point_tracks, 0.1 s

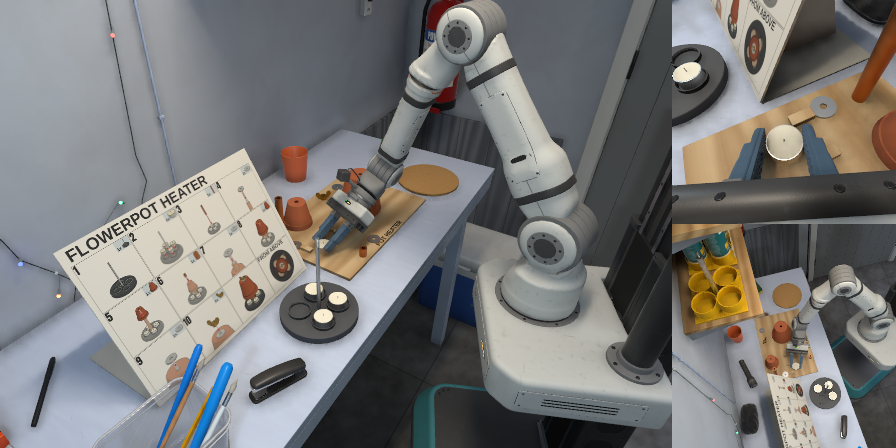R -29 42 1106, -65 76 -2, -57 -47 67, 36. Camera 1500, 0 -82 -57
0: (355.7, 202.0, 1.108)
1: (329.5, 246.9, 1.087)
2: (316.1, 235.0, 1.125)

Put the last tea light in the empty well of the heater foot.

0: (355.4, 194.8, 1.085)
1: (328.1, 240.2, 1.065)
2: (315.4, 229.0, 1.100)
